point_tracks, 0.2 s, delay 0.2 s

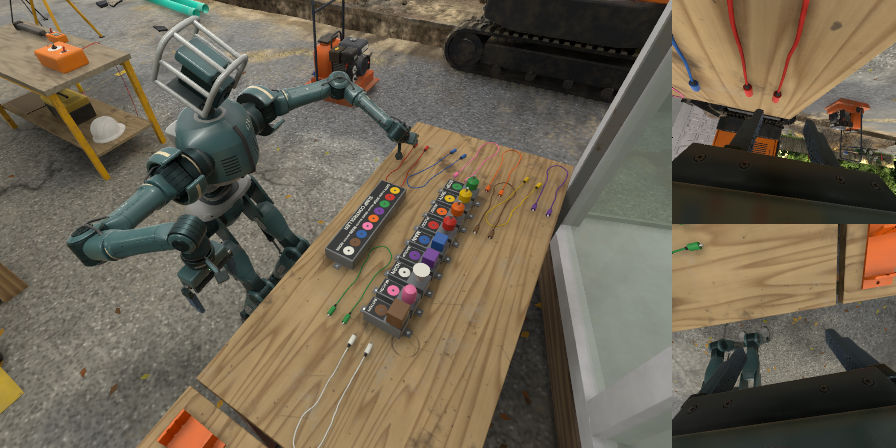R -293 159 891, 4 67 74, -49 66 -57, 110. L 312 -362 1557, 40 -7 91, -87 -35 36, 56. Base. Camera 988, -4 -67 -74
0: (200.4, 258.3, 0.802)
1: (233.1, 268.2, 0.928)
2: (197.4, 308.5, 0.854)
10: (401.0, 134.4, 1.447)
11: (399.4, 136.4, 1.570)
12: (416.0, 141.2, 1.543)
base: (0.000, 0.000, 0.000)

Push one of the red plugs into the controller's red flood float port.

0: (200.3, 258.4, 0.802)
1: (233.0, 268.3, 0.928)
2: (197.3, 308.6, 0.854)
10: (401.3, 135.0, 1.452)
11: (402.2, 137.6, 1.571)
12: (413.6, 140.9, 1.552)
